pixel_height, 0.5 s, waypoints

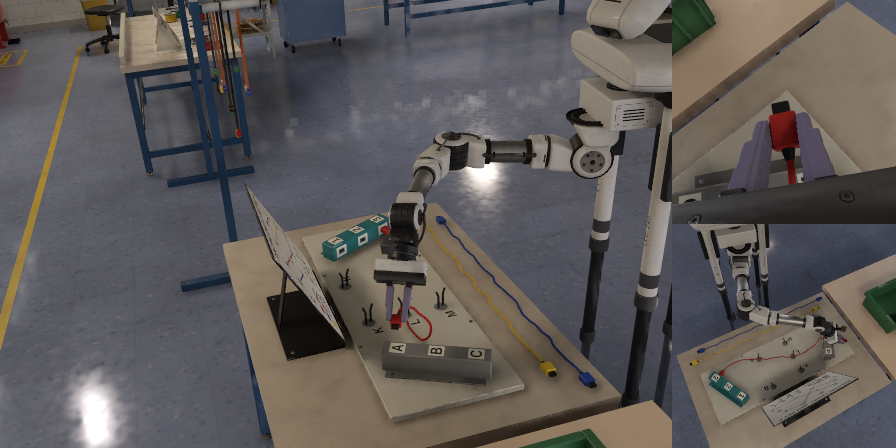R 62 885 1265, -17 73 -66, -97 -1 24, 23. Base. Camera 1080, -4 46 89, 100 8 0

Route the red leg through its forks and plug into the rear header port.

R398319102497509501477 B500500500
